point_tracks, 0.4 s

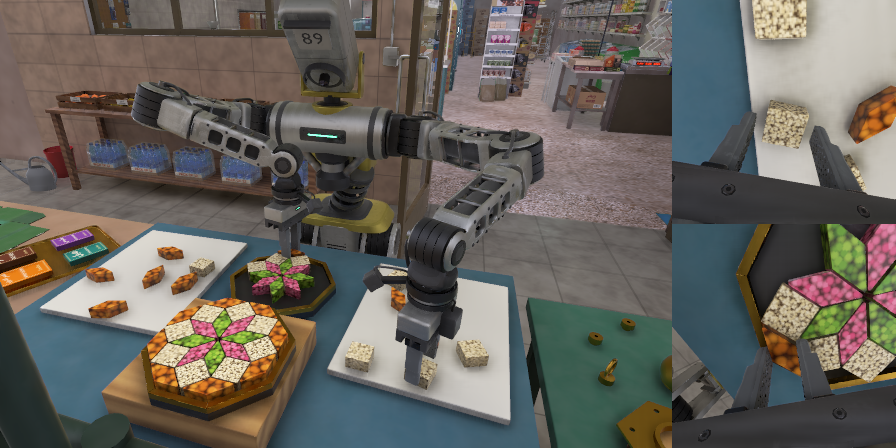R -103 56 938, 0 90 44, -51 38 -77, 26. L 132 214 635, 0 90 44, 56 -37 74, 55. Base. Camera 518, 0 -90 -44
0: (287.4, 199.2, 0.885)
1: (295.9, 243.4, 0.956)
2: (283.8, 252.0, 0.920)
10: (428.6, 297.8, 0.582)
11: (430.1, 346.8, 0.663)
12: (410.3, 376.8, 0.607)
base: (0.000, 0.000, 0.000)

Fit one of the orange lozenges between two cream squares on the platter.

0: (287.6, 199.1, 0.885)
1: (297.9, 242.0, 0.962)
2: (281.9, 253.4, 0.915)
10: (428.5, 298.6, 0.583)
11: (427.5, 351.1, 0.656)
12: (413.0, 373.2, 0.615)
